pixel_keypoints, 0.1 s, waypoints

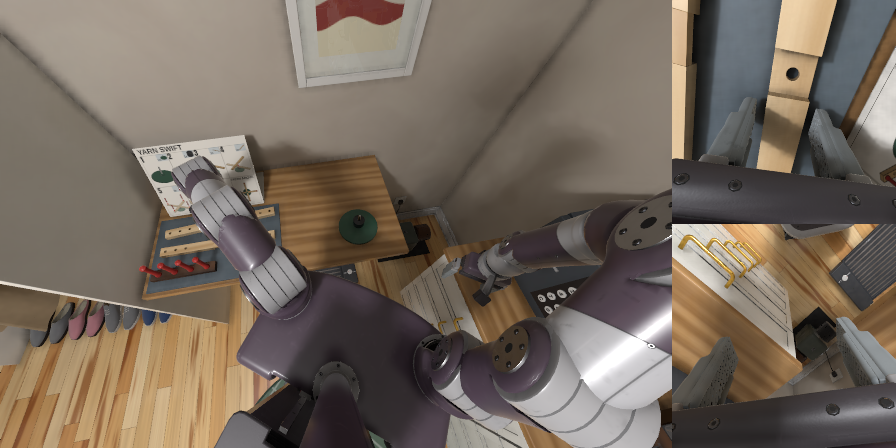R 360 158 628, -1 47 88, -91 -37 19, 94. L -460 -21 971, -6 48 87, -26 -85 45, 52. Base. Camera 876, -1 -47 -88

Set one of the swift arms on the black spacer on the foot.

R653563500647595499606570501 L384469506393482505395503505 B500500499
